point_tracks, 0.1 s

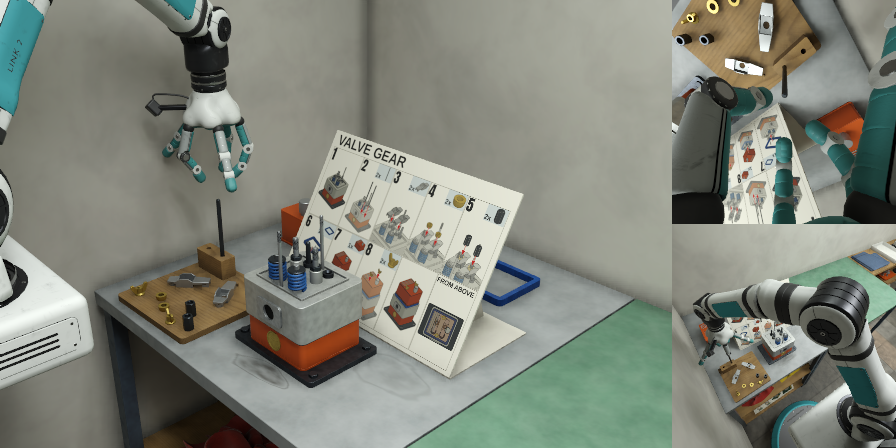R -212 -95 1478, 2 91 42, 78 -27 56, 45, tips 0 -31 146, 111 -36 131, 18 25 147, -18 25 147, -112 -37 130. Base. Camera 755, -1 -91 -42
0: (209.8, 103.9, 1.428)
1: (199.0, 173.8, 1.460)
2: (231.0, 165.1, 1.497)
3: (0.000, -0.031, 0.146)
4: (0.111, -0.036, 0.131)
5: (0.018, 0.025, 0.147)
6: (-0.018, 0.025, 0.147)
7: (-0.112, -0.037, 0.130)
base: (0.000, 0.000, 0.000)

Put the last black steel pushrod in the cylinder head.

0: (210.1, 104.5, 1.429)
1: (199.2, 174.4, 1.461)
2: (231.4, 165.6, 1.497)
4: (0.113, -0.037, 0.129)
6: (-0.018, 0.024, 0.147)
7: (-0.114, -0.037, 0.127)
